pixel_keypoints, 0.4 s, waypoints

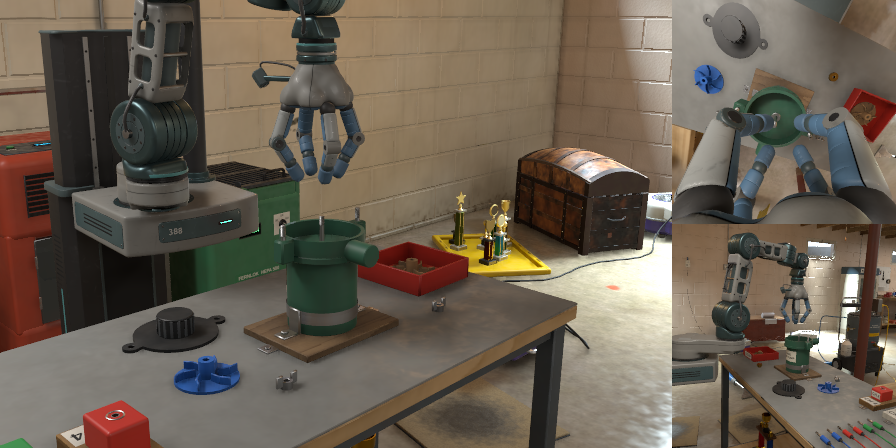R -28 -84 1169, 0 96 27, 94 -10 34, 43, tips 0 -31 158, 31 0 157, 0 31 157, -31 0 157. Base. Camera 486, 0 -96 -27

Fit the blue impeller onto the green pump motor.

R417338406395470407442463410t500499499i501500500m500501500r500500500 B500500500
